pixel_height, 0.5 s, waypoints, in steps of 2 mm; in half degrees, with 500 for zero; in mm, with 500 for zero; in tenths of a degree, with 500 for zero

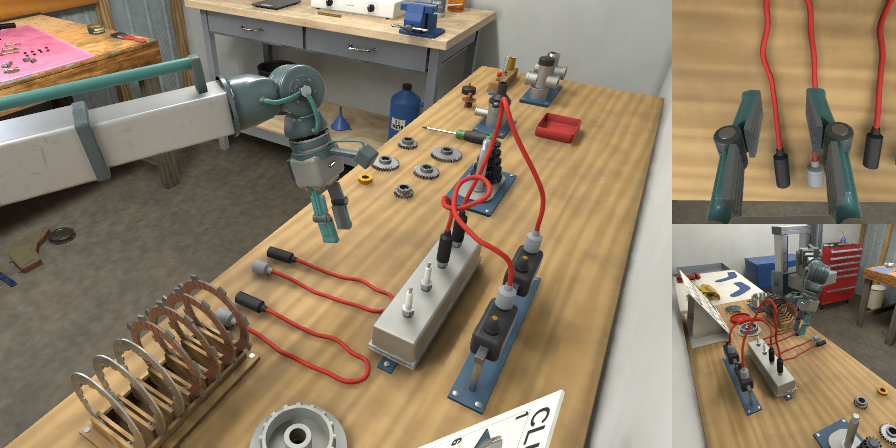R 3 466 649, 27 95 -17, -48 -2 -87, 33. Base. Camera 1438, 0 58 82, 100 0 0

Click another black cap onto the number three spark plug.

R288232459536495563500 B500500500
